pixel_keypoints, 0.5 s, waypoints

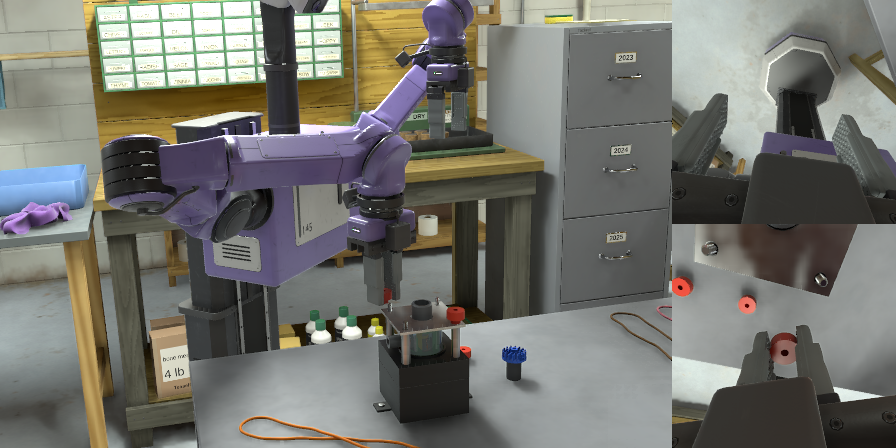R 71 104 1191, 4 97 25, -78 19 -60, 23. L 215 -183 1518, 4 96 26, -51 24 -82, 94. Base. Camera 550, -4 -96 -26

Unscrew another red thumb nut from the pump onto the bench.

R543570536552677528540681545 L610261500 B500500500
